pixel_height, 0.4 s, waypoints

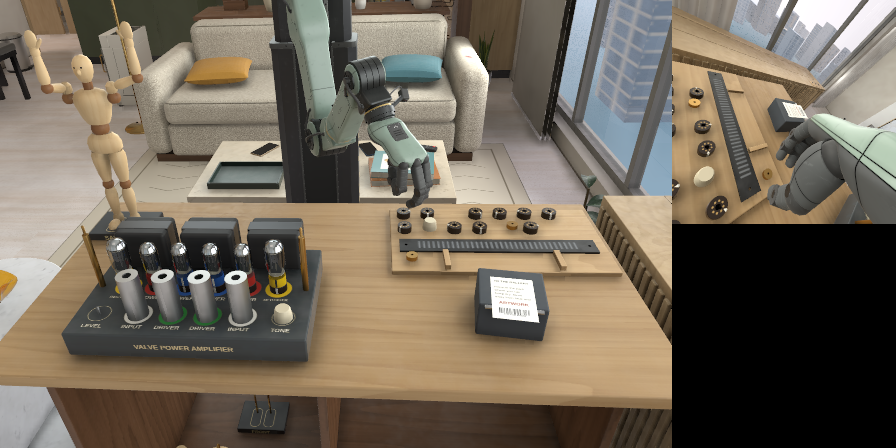R 129 552 987, -1 100 0, 54 0 -84, 39, tips 20 27 149, 31 85 150, 8 85 150, -13 48 80. Base. Camera 703, -2 53 85, 100 4 0

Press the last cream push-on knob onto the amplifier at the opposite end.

R430209063500504499499t501500500i499500499m500500500r500500500 B500500500
